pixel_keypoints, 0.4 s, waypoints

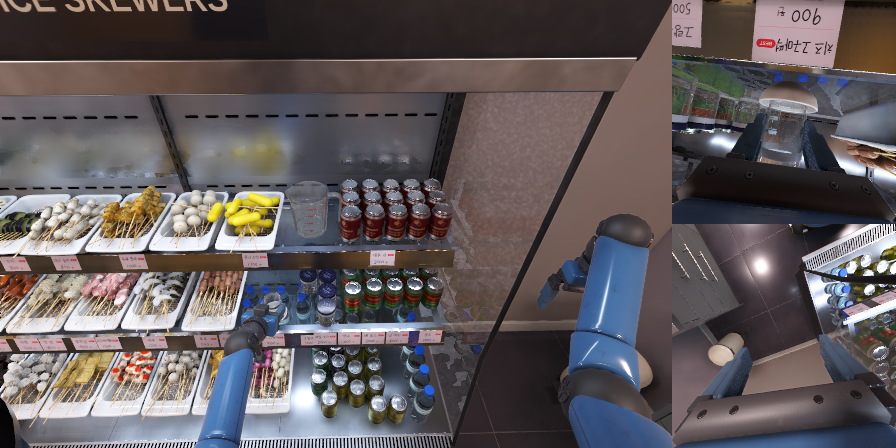R 532 188 738, 0 76 65, -98 -12 15, 94. L -192 253 975, 15 -17 97, -98 -11 13, 52. Camera 885, 0 -76 -65

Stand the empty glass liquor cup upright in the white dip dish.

R755569500 L422654509427624507447628509
